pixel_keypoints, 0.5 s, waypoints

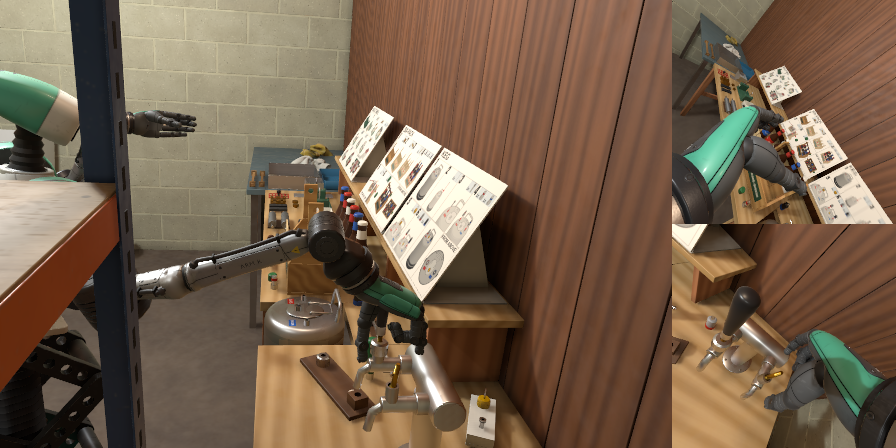R 87 193 812, 1 96 28, 98 -6 21, 52, tips 15 0 125, 15 90 125, 7 43 74, -10 41 66, -22 39 59. L -417 -280 1469, 99 16 -3, -7 29 -96, 96, tips 15 12 123, 21 -106 124, 4 -106 125, -13 -107 122, -28 -104 102. Base. Camera 1494, 6 -95 -31

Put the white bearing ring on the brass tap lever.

R477552578495662559518643553t501521482i501485483m500500500r500500500l500500500 L306338499 B500500500
